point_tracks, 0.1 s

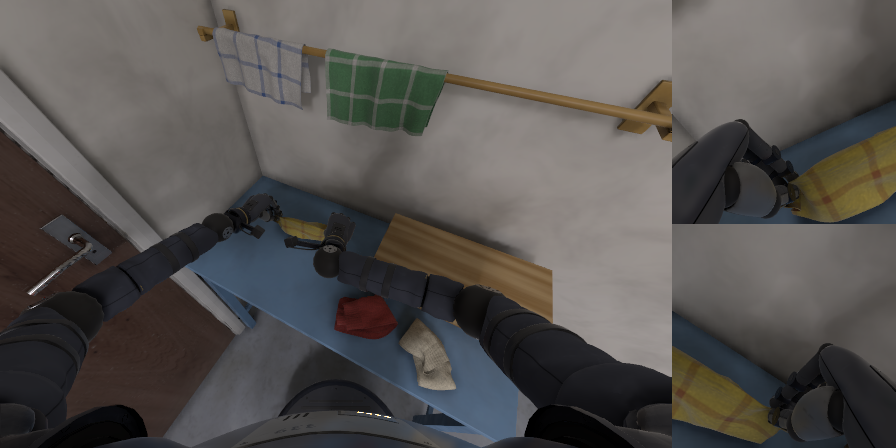R -8 19 787, -5 18 98, 29 -94 19, 0, tips 15 36 126, 20 49 125, 4 48 125, -13 47 122, -27 49 110. L -190 -30 827, 32 29 90, -30 94 -19, 0, tips 15 -37 125, 21 -49 125, 4 -49 126, -13 -47 122, -28 -49 109. Base. Head 0 52. Camera 720, 0 -61 -79
0: (334.1, 221.8, 0.670)
1: (331.4, 232.2, 0.785)
2: (333.4, 226.1, 0.789)
3: (0.015, 0.036, 0.126)
4: (0.020, 0.049, 0.125)
5: (0.004, 0.048, 0.125)
6: (-0.013, 0.047, 0.122)
7: (-0.027, 0.049, 0.110)
10: (254.3, 200.2, 0.719)
11: (275.6, 216.6, 0.825)
12: (277.6, 210.9, 0.829)
13: (0.015, -0.037, 0.125)
14: (0.021, -0.049, 0.125)
15: (0.004, -0.049, 0.126)
16: (-0.013, -0.047, 0.122)
17: (-0.028, -0.049, 0.109)
base: (0.000, 0.000, 0.000)
head: (0.000, 0.909)

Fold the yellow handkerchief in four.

0: (332.4, 228.5, 0.670)
1: (330.4, 237.1, 0.786)
2: (332.3, 231.0, 0.789)
3: (0.017, 0.056, 0.119)
4: (0.020, 0.040, 0.121)
5: (0.005, 0.044, 0.123)
10: (252.7, 206.4, 0.719)
11: (274.4, 221.3, 0.826)
12: (276.4, 215.5, 0.829)
13: (0.017, -0.058, 0.117)
14: (0.020, -0.038, 0.120)
15: (0.005, -0.042, 0.122)
16: (-0.013, -0.048, 0.122)
